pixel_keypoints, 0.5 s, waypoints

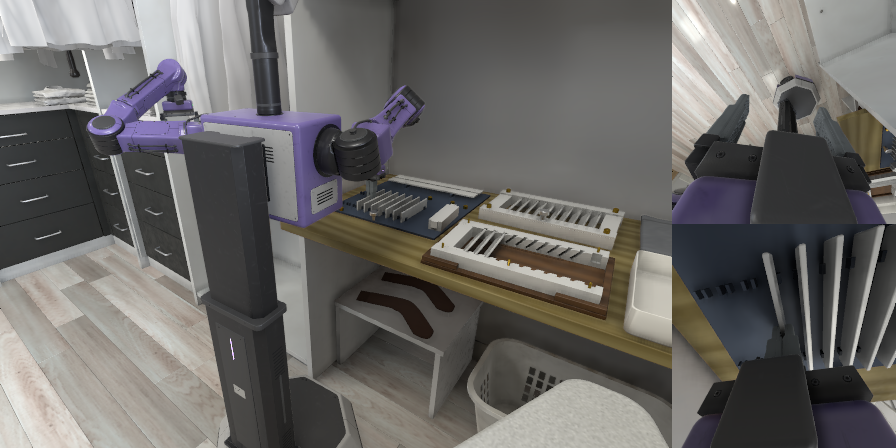R 138 -112 1451, 3 91 40, 77 24 -59, 5. L -547 -314 1335, 2 92 40, 96 -13 24, 94. Base. Camera 528, -2 -92 -40

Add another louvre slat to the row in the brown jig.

R541391469538437470541438475 L341316500 B500500500
